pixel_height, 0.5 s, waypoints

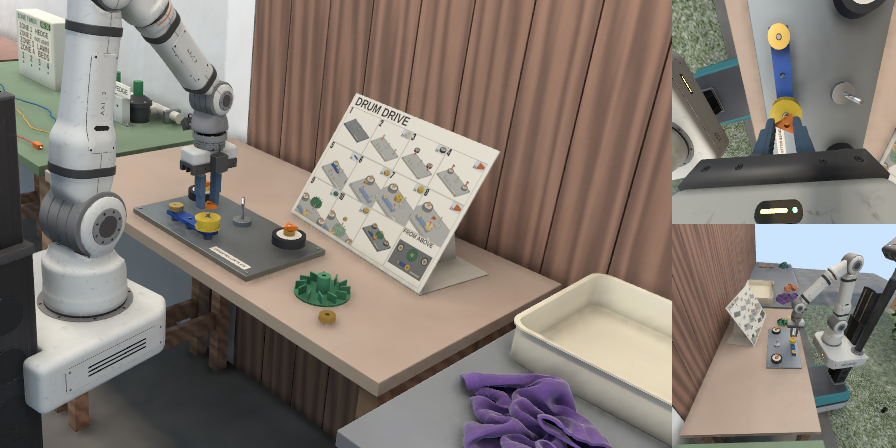R -206 620 1501, 0 100 0, 70 0 71, 24. Camera 706, 4 39 92, 99 -11 0

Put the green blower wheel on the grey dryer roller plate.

R206209065500500500476
